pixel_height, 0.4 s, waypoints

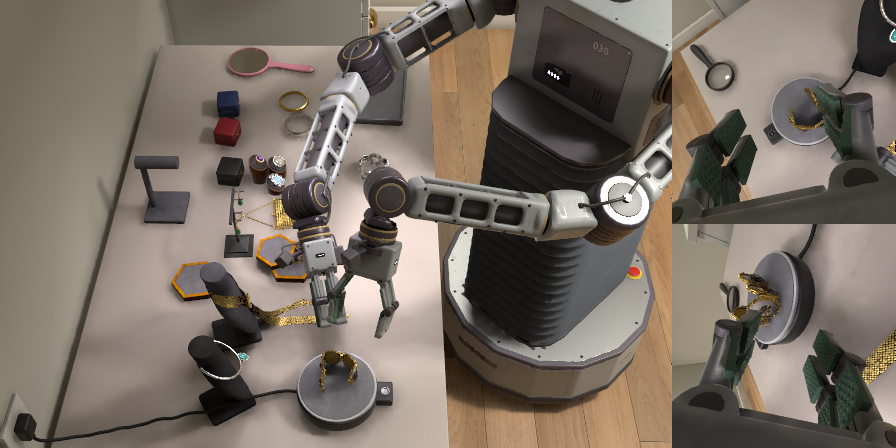R -44 1354 913, 19 58 -79, -13 82 56, 57. L 9 1229 824, -21 81 -55, -93 1 37, 75. Camera 1432, -2 76 65, 100 2 0

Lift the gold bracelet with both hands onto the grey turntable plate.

R330316078 L360307221500500500506
